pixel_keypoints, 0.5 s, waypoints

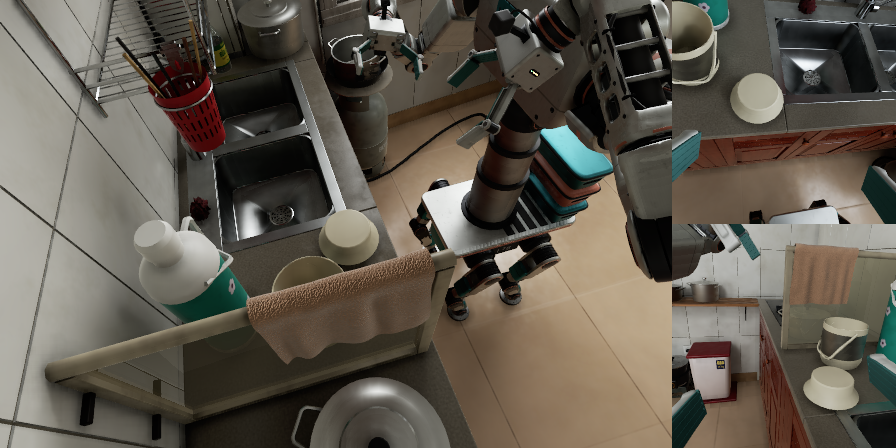R 137 -376 962, 6 90 -44, -98 -2 -18, 144. L 220 -204 703, -50 41 76, 4 -87 50, 144. Camera 841, -10 -56 -82

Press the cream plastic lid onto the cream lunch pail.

R547227500583281500521272500 L573364716529392668561471680
